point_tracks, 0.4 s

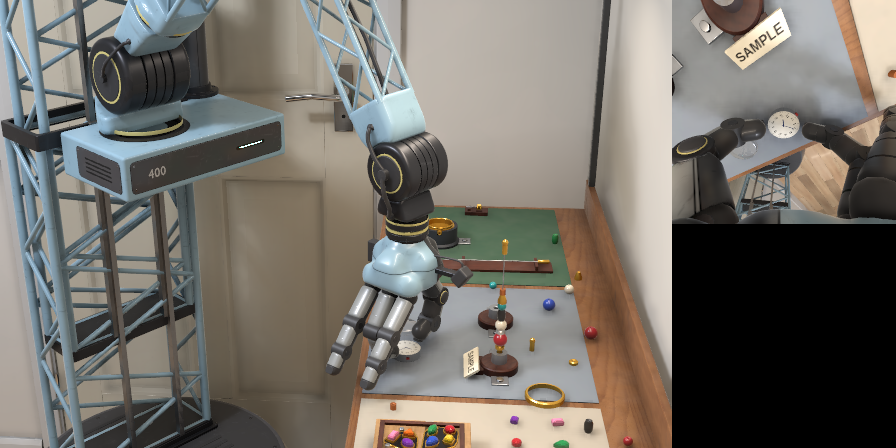R 101 177 1501, 2 92 39, -64 31 -70, 44, tips 0 -35 158, 30 125 157, 0 33 160, -30 125 157. Camera 765, -2 -92 -39
0: (405.6, 270.3, 1.454)
1: (417.8, 336.5, 1.524)
2: (391.4, 353.8, 1.479)
3: (0.000, -0.035, 0.158)
4: (0.030, 0.125, 0.157)
5: (0.000, 0.033, 0.160)
6: (-0.030, 0.125, 0.157)

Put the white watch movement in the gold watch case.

0: (405.4, 272.0, 1.456)
1: (417.1, 338.5, 1.524)
2: (391.9, 355.0, 1.481)
3: (0.000, -0.032, 0.158)
4: (0.030, 0.124, 0.156)
5: (0.000, 0.032, 0.160)
6: (-0.030, 0.124, 0.156)
